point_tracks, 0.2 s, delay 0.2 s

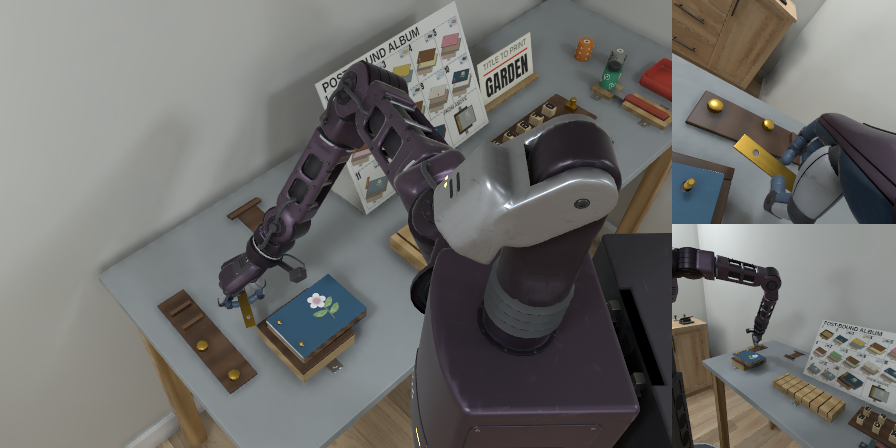R -168 145 1228, 0 64 77, -94 26 -22, 7, tips 15 25 91, 15 51 92, 5 38 53, -8 35 48, -18 35 43. Base. Camera 1895, 0 -64 -77
0: (234.8, 263.3, 1.136)
1: (249.5, 300.8, 1.231)
2: (234.9, 305.2, 1.225)
3: (0.015, 0.025, 0.091)
4: (0.015, 0.051, 0.092)
5: (0.005, 0.038, 0.053)
6: (-0.008, 0.035, 0.048)
7: (-0.018, 0.035, 0.043)
base: (0.000, 0.000, 0.000)

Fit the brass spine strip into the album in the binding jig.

0: (244.1, 266.7, 1.116)
1: (256.8, 306.6, 1.208)
2: (246.7, 311.5, 1.201)
3: (0.016, 0.031, 0.088)
4: (0.016, 0.044, 0.089)
6: (-0.008, 0.035, 0.047)
